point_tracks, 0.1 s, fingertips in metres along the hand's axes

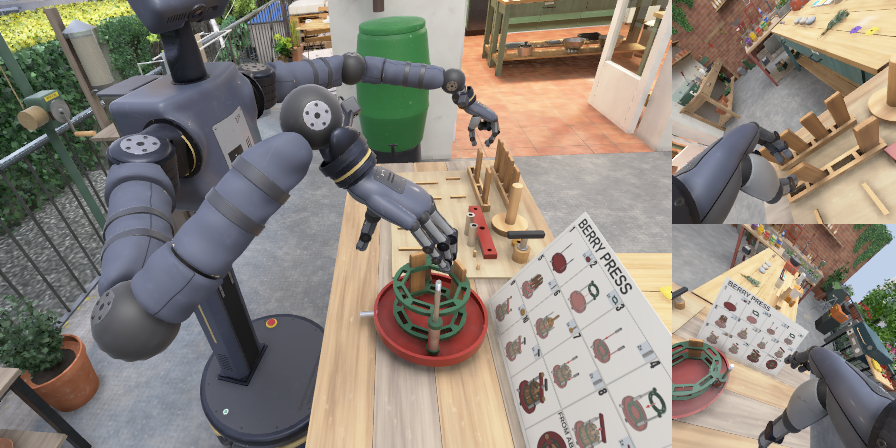R 94 34 542, 10 80 59, 96 9 -28, 96, tips 15 -12 123, 21 106 124, 4 106 125, -13 107 122, -28 104 102. L 470 -264 1245, 9 79 60, -99 1 14, 25, tips 15 -27 124, 23 -66 126, 6 -66 126, -10 -40 66, -21 -39 59. Base. Camera 745, -10 -80 -59
0: (402.3, 172.6, 0.470)
1: (361.6, 242.8, 0.558)
2: (444.4, 252.0, 0.525)
3 thumb: (0.015, -0.012, 0.123)
4 index: (0.021, 0.106, 0.124)
5 middle: (0.004, 0.106, 0.125)
6 ring: (-0.013, 0.107, 0.122)
7 little: (-0.028, 0.104, 0.102)
10: (485.5, 105.0, 1.173)
11: (473.1, 141.6, 1.248)
12: (487.4, 141.0, 1.242)
13 thumb: (0.015, -0.027, 0.124)
14 index: (0.023, -0.066, 0.126)
15 middle: (0.006, -0.066, 0.126)
16 ring: (-0.010, -0.040, 0.066)
17 little: (-0.021, -0.039, 0.059)
base: (0.000, 0.000, 0.000)

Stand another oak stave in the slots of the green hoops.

0: (402.4, 172.7, 0.470)
1: (361.6, 242.9, 0.558)
2: (444.5, 252.1, 0.525)
10: (485.5, 105.9, 1.174)
11: (473.1, 142.4, 1.249)
12: (487.5, 141.8, 1.243)
15 middle: (0.006, -0.067, 0.126)
16 ring: (-0.010, -0.040, 0.065)
